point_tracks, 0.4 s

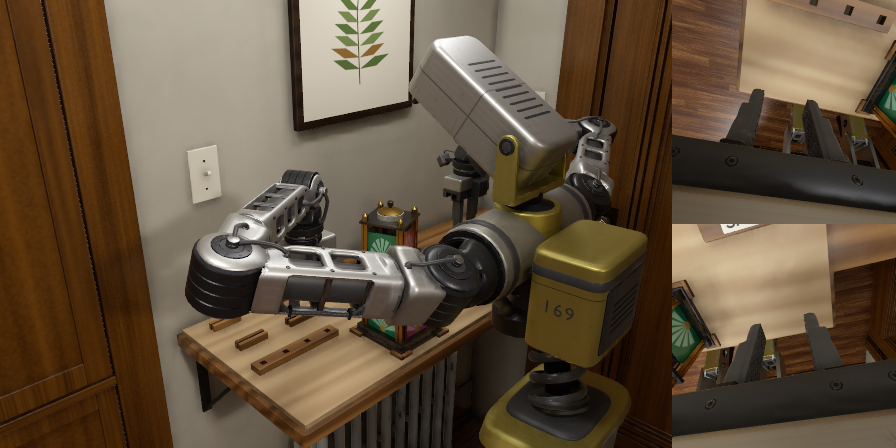R 296 -1 1376, 2 93 37, 74 -26 63, 40. L -53 137 1045, 2 93 37, 74 -26 62, 40. Base. Camera 702, -2 -93 -37
0: (466.5, 172.5, 1.332)
1: (455.2, 225.8, 1.357)
2: (470.8, 219.0, 1.395)
10: (302.2, 238.4, 1.000)
11: (317.6, 295.3, 1.063)
12: (291.3, 307.1, 1.026)
base: (0.000, 0.000, 0.000)

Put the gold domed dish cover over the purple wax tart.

0: (466.3, 173.4, 1.332)
1: (455.1, 226.7, 1.358)
2: (470.7, 219.8, 1.395)
